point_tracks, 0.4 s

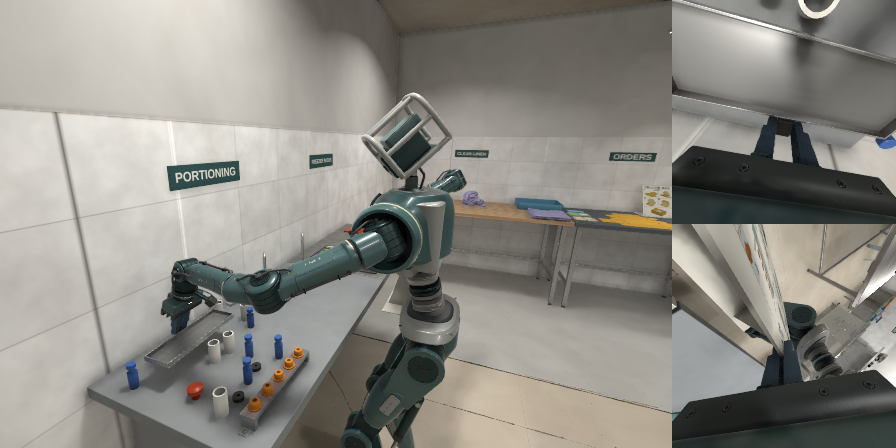R 313 94 1439, 13 84 -53, 80 -40 -44, 2. L -479 318 969, -28 90 33, -35 23 -91, 20. Base. Camera 638, 1 -97 -25
0: (398.0, 221.6, 1.502)
1: (401.8, 244.7, 1.444)
2: (406.3, 242.9, 1.434)
10: (182.8, 294.7, 0.928)
11: (172.8, 330.6, 0.950)
12: (183.3, 323.6, 0.987)
base: (0.000, 0.000, 0.000)

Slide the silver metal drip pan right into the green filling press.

0: (398.0, 221.6, 1.502)
1: (402.1, 244.6, 1.444)
2: (406.1, 242.9, 1.435)
10: (191.0, 281.0, 0.925)
11: (183.9, 315.0, 0.960)
12: (193.1, 310.8, 0.984)
